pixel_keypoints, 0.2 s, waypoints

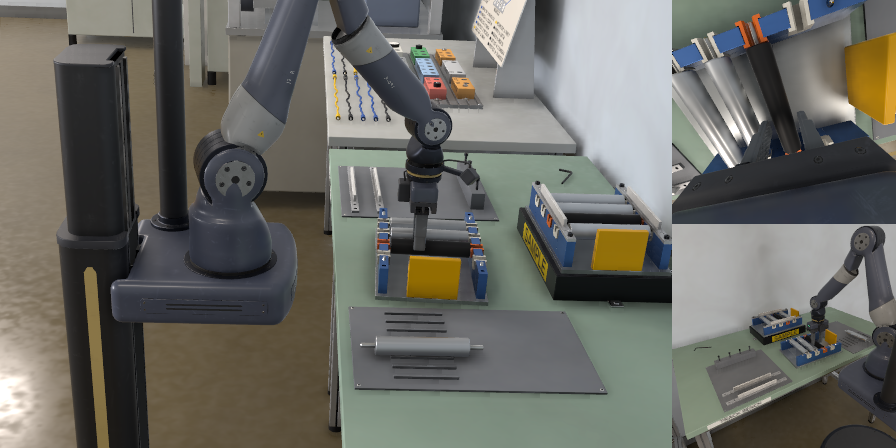R 155 27 1685, -4 92 40, -4 40 -92, 39. Base. Camera 756, 4 -92 -40

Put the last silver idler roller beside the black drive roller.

R587410485 B500500500
